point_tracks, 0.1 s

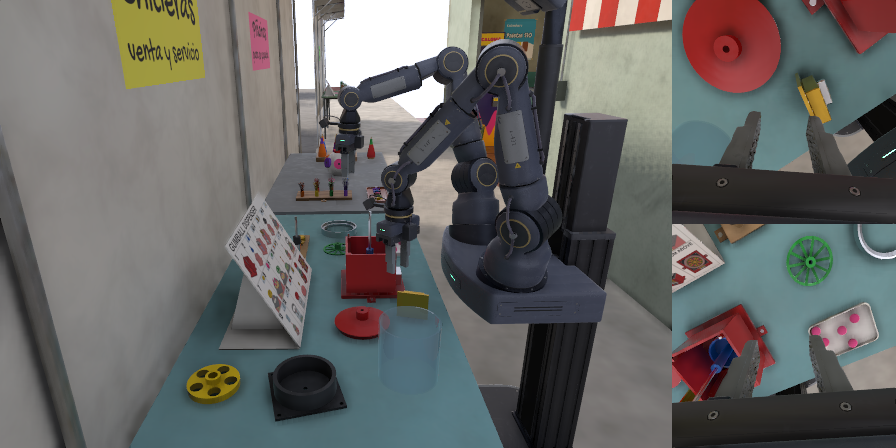R 38 -167 1443, -1 94 35, 37 -32 87, 45. L 153 101 1128, 3 95 33, 72 -25 65, 41. Base. Camera 641, -2 -94 -34
0: (348.0, 131.9, 1.401)
1: (343.5, 172.5, 1.415)
2: (350.7, 167.9, 1.471)
10: (397.5, 217.9, 1.089)
11: (404.6, 260.3, 1.148)
12: (388.8, 267.8, 1.108)
base: (0.000, 0.000, 0.000)

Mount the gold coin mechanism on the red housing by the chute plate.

0: (335.7, 137.9, 1.414)
1: (330.1, 177.9, 1.429)
2: (335.8, 173.0, 1.487)
10: (400.7, 218.1, 1.104)
11: (408.4, 259.7, 1.163)
12: (395.1, 268.5, 1.116)
base: (0.000, 0.000, 0.001)
